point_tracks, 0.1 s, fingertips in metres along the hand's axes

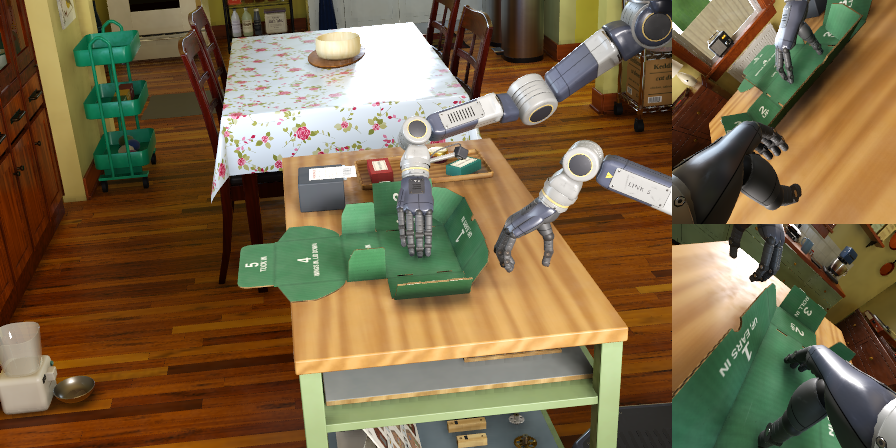R 192 36 1988, 6 93 37, -7 37 -92, 96, tips 15 -13 123, 21 106 124, 5 105 126, -12 106 121, -28 104 102. L 376 72 1791, 15 91 39, 96 -5 -26, 52, tips 15 -13 124, 21 -80 125, 4 -81 125, -12 -81 121, -28 -83 109. Base. Camera 866, -7 -91 -40
0: (421.8, 187.5, 1.944)
1: (422.8, 229.3, 2.042)
2: (423.7, 250.1, 1.935)
3 thumb: (0.015, -0.013, 0.123)
4 index: (0.021, 0.106, 0.124)
5 middle: (0.005, 0.105, 0.126)
6 ring: (-0.012, 0.106, 0.121)
7 little: (-0.028, 0.104, 0.102)
10: (522.6, 203.3, 1.745)
11: (545.6, 258.9, 1.782)
12: (508.4, 260.2, 1.801)
13 thumb: (0.015, -0.013, 0.124)
14 index: (0.021, -0.080, 0.125)
15 middle: (0.004, -0.081, 0.125)
16 ring: (-0.012, -0.081, 0.121)
17 little: (-0.028, -0.083, 0.109)
base: (0.000, 0.000, 0.000)

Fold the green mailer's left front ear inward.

0: (422.1, 193.1, 1.947)
1: (423.7, 233.3, 2.047)
2: (424.5, 255.7, 1.941)
3 thumb: (0.014, -0.011, 0.123)
4 index: (0.022, 0.106, 0.124)
5 middle: (0.003, 0.109, 0.126)
10: (520.8, 204.5, 1.744)
11: (544.1, 260.0, 1.781)
12: (506.7, 261.4, 1.800)
13 thumb: (0.015, -0.014, 0.125)
14 index: (0.021, -0.079, 0.125)
15 middle: (0.004, -0.080, 0.125)
17 little: (-0.028, -0.082, 0.109)
